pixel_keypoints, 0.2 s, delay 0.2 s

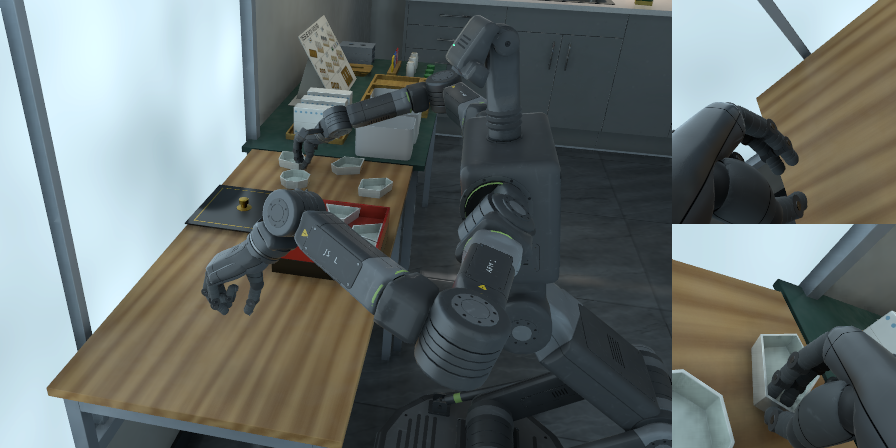R -101 -185 1911, -15 77 61, -60 -57 56, 5, tips 16 36 124, 24 55 126, 6 57 125, -10 40 66, -21 39 59. L -164 135 1047, -2 87 49, 98 12 -17, 23, tips 16 -28 125, 24 -66 125, 6 -66 125, -10 -41 66, -21 -39 59. Base. Camera 797, 2 -87 -49

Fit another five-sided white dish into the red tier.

R471358501467410502464407500t500505499i499494499m500495500r500501500l500500500 L397527500412623500390617499t500500500i500500500m500501500r500500500l499500499 B500500500
